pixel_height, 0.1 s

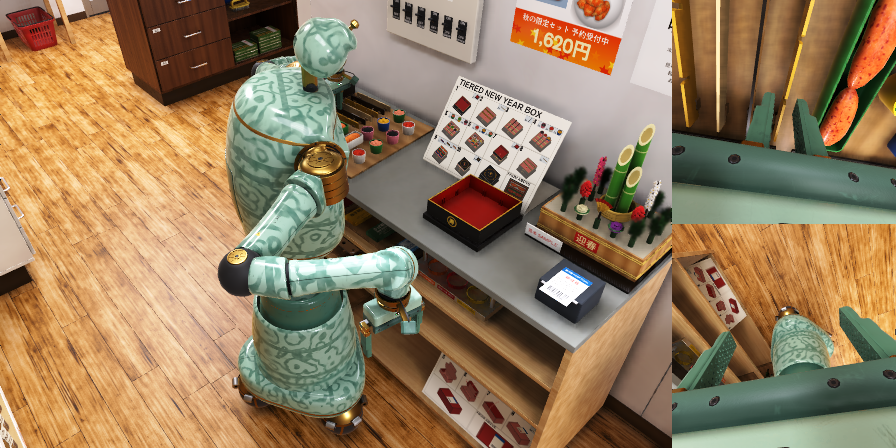R 82 954 749, 1 100 0, -87 1 -49, 110. L -37 1059 1945, 0 100 -1, -73 -1 -69, 21. Base. Camera 1112, -2 65 76, 100 4 0

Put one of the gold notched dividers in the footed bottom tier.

R391337159 L336112032501500499500 B500500500
